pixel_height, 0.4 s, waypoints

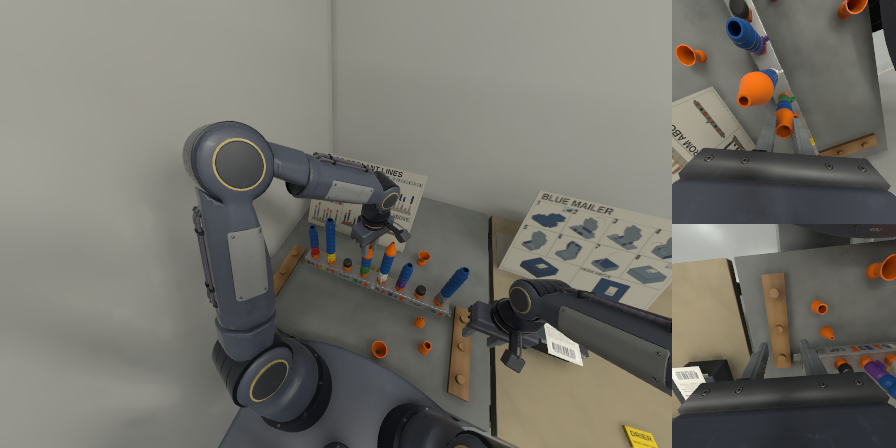R 346 590 151, 0 100 0, -92 0 40, 45. L 96 549 381, 0 100 0, -80 0 -59, 22. Base. Camera 742, 0 75 66, 100 0 0

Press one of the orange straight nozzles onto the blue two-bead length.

R478336152 L367252173500500500478 B500500500
